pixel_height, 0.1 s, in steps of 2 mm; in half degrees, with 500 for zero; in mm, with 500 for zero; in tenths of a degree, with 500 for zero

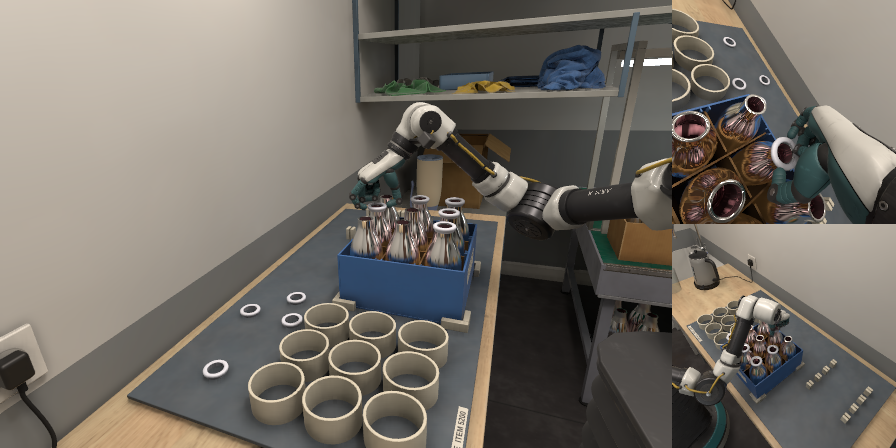R 78 309 882, 0 100 0, -99 0 -12, 28, tips 16 17 107, 16 77 107, 7 43 74, -10 41 66, -22 39 60. Base. Camera 1409, -2 36 93, 100 5 0

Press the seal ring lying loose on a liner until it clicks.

R376206554500500500502t500499500i500502500m500500500r500500500l501500499 B500500500
